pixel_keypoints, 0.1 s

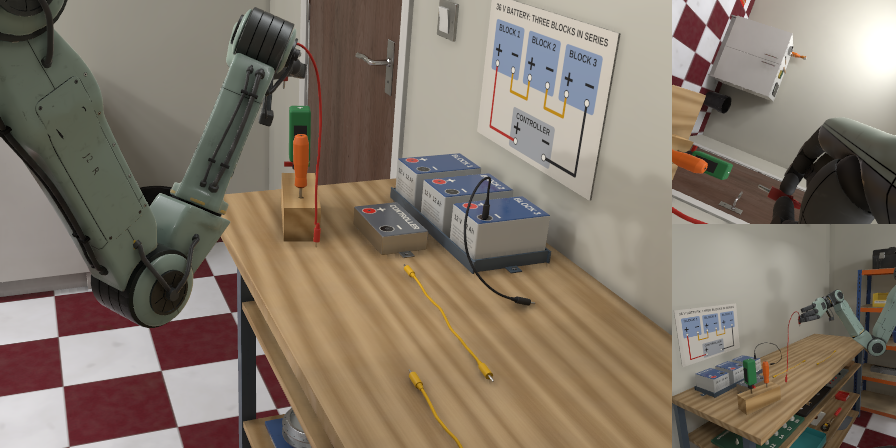R -78 -251 1334, 52 1 85, -82 -29 50, 0, tips 23 44 128, 25 66 130, 8 55 75, -14 52 67. Base. Camera 1530, 4 -91 -40

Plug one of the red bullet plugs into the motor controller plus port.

R395233483447258484437254485t503521488i505480486m500500500r500500500
